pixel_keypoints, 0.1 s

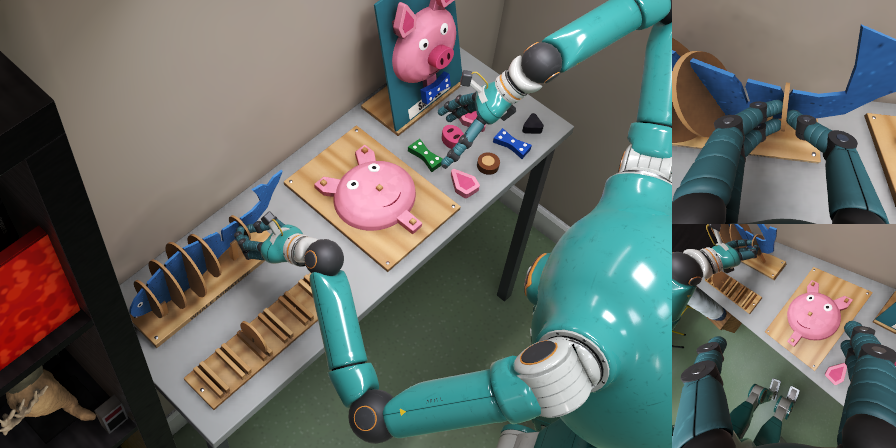R 217 -169 1913, -65 51 56, 8 -69 72, 126, tips 0 -75 146, 12 74 147, -12 74 147. L -176 17 1993, -66 -20 72, 65 -63 42, 2, tips 0 10 145, 12 -9 147, -12 -10 147. Base. Camera 1778, 0 -56 -83

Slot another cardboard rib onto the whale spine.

R656314500 L449530500417504501407518499t500504499i500495499m500496499 B500500500
